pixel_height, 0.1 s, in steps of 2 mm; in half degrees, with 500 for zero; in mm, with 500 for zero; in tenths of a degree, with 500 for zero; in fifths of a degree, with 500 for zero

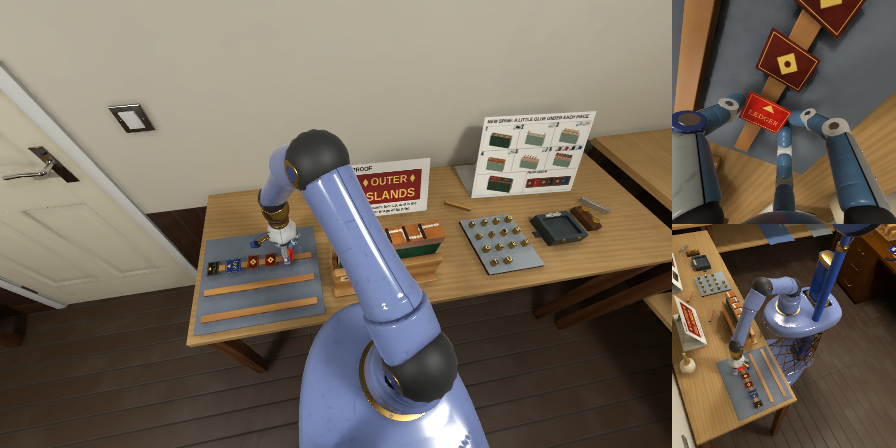R -165 766 456, 0 100 -1, -17 1 99, 40, tips 0 -55 147, 12 8 147, -12 8 146. Base. Head -10 54. Camera 1596, 0 81 59, 100 0 0

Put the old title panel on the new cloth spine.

R286244425500500500485t500504500i500497499m500497500 B500500500
